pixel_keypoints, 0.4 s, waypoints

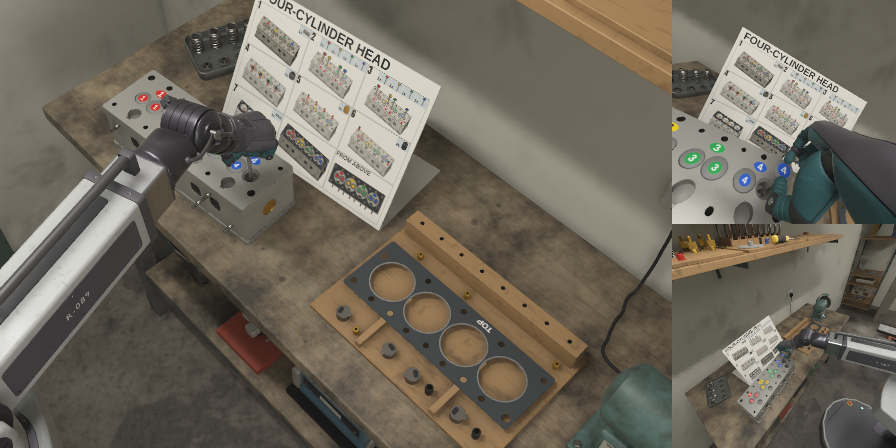R -152 -122 1443, -8 46 89, 77 -54 35, 4, tips 18 29 105, 18 64 105, 7 32 73, -8 29 66, -17 31 58. Base. Camera 1274, 0 -58 -81

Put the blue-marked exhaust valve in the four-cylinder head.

R412339505408402506416394504t499502499i501493497m500500501r500500499l501500501
